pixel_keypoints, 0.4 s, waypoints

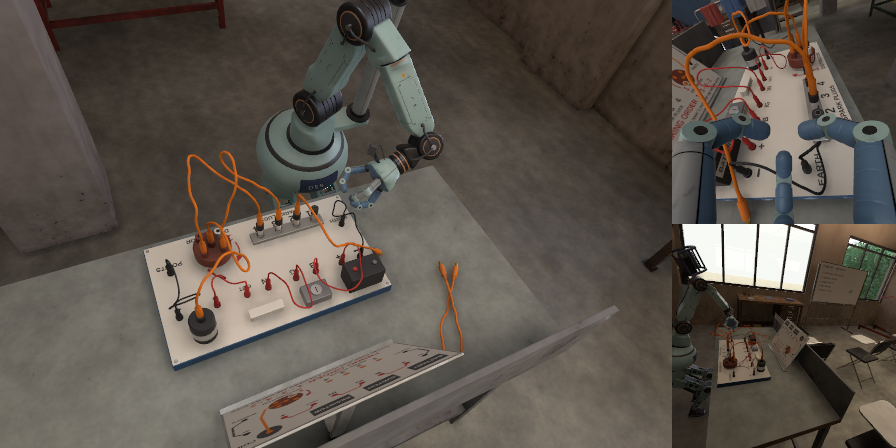R 30 -66 1186, -82 57 -4, -18 -18 97, 32, tips 0 -24 132, 21 12 132, -21 12 133. Base. Camera 1047, 10 -61 -79

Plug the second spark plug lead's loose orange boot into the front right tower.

R573441490543495518536481502t500501500i500499500m500500500 B500500500
